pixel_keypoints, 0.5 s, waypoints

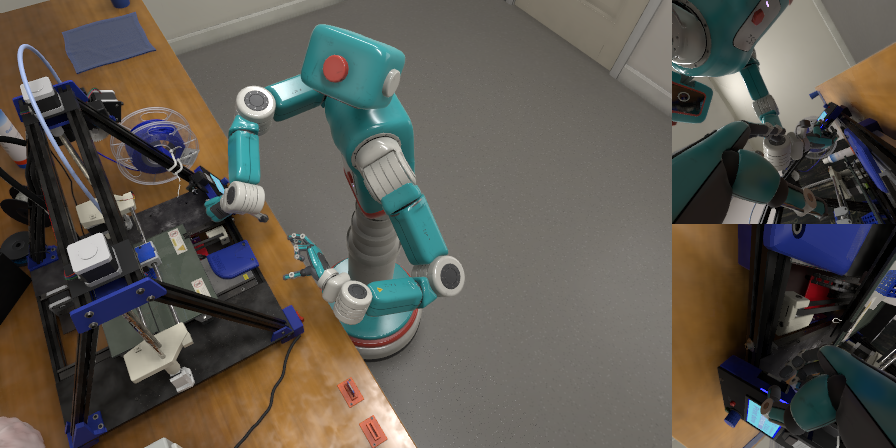R -255 -43 1066, -17 -34 92, -78 62 9, 5, tips 12 20 72, 12 42 73, 4 29 49, -7 27 43, -14 25 39. L -91 66 933, -94 -2 34, -12 95 -29, 63, tips 10 8 81, 16 -69 82, 4 -70 83, -7 -26 44, -14 -26 40. Camera 921, -1 -57 -82

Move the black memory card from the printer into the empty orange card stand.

R382496500389466501383473500t499505500i501491500m500500500r500500501l499500500 L511554501450581500456520500t500500500i498500500m500500500r500500500l500500500
